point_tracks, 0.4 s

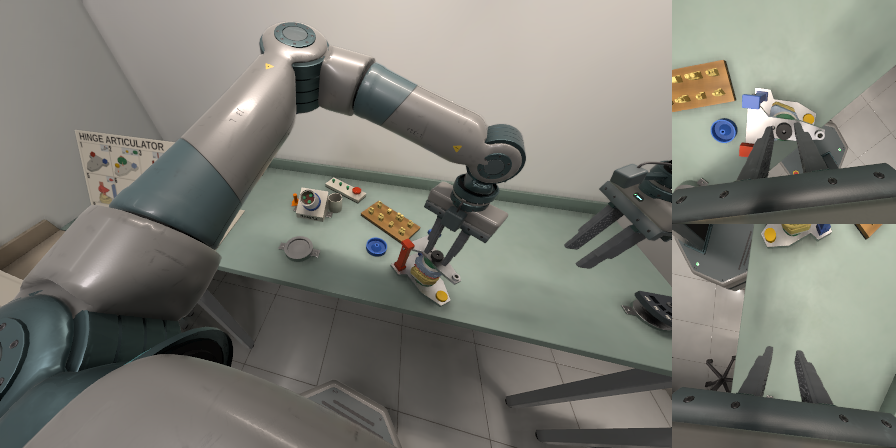R 519 62 475, 0 68 73, 18 -72 67, 38. L 243 70 531, 0 69 73, 66 55 -52, 35. Base. Head 25 47. Camera 563, 0 -68 -73
0: (635.6, 211.8, 0.387)
1: (587.5, 263.7, 0.456)
2: (572.5, 241.5, 0.495)
10: (457.4, 217.0, 0.444)
11: (448.0, 260.0, 0.517)
12: (427.2, 245.7, 0.546)
base: (0.000, 0.000, 0.000)
head: (0.442, 0.817)

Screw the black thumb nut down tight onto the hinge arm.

0: (635.8, 211.8, 0.387)
1: (587.7, 263.8, 0.456)
2: (572.6, 241.6, 0.495)
10: (457.0, 217.4, 0.444)
11: (447.7, 250.7, 0.535)
12: (426.5, 254.8, 0.528)
